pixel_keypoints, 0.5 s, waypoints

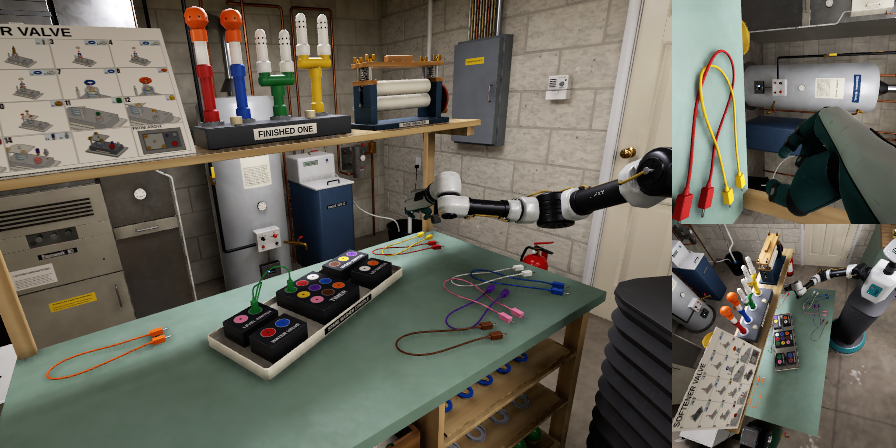R 288 -26 1316, 30 45 84, -91 -12 39, 15, tips 15 25 124, 15 68 126, 6 43 74, -10 40 66, -21 39 59. Base. Camera 547, -6 -94 -32

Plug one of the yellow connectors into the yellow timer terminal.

R582457606595496567585492580t500500500i500500500m500500500r500501499l501500500 B500500500
